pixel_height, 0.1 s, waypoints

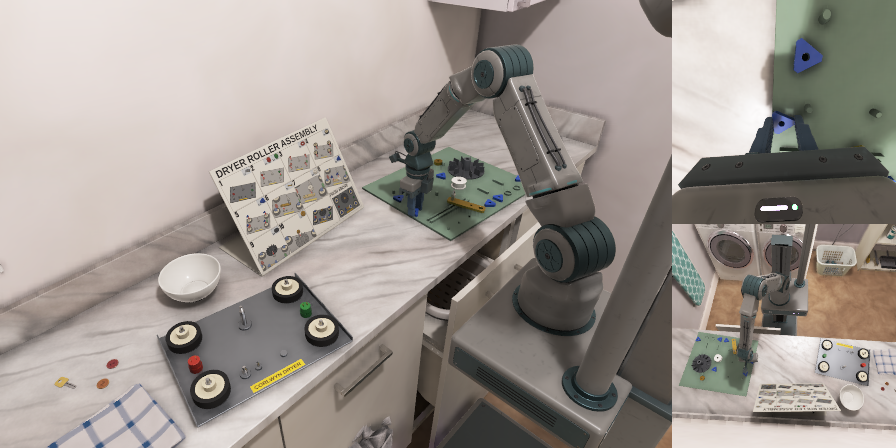R 211 796 1165, 1 100 0, 67 -1 75, 30. Base. Camera 821, -2 59 81, 100 4 0

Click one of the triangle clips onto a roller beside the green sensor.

R413196072500501500470 B501500500
